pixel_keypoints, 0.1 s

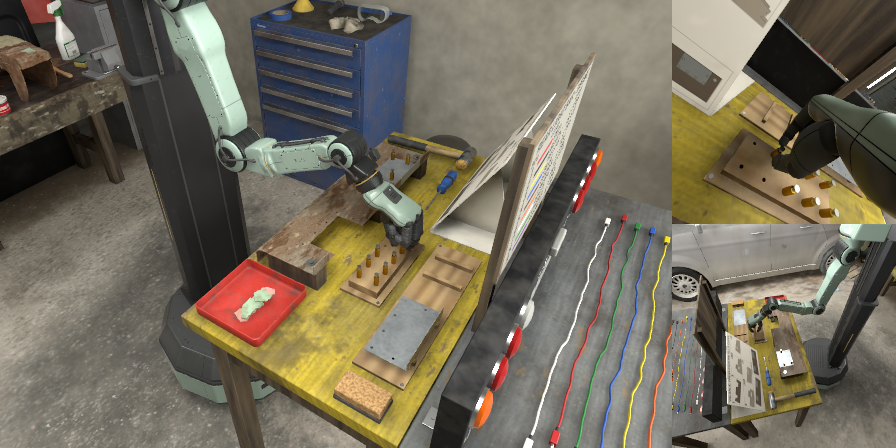R 158 44 1158, 8 80 59, 83 27 -48, 7, tips 19 37 149, 21 75 150, 8 52 90, -13 48 80. Base. Camera 1628, -1 -78 -63

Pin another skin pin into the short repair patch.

R564464500560524499569527502t500506500i500495500m500500500r500500500 B500500500
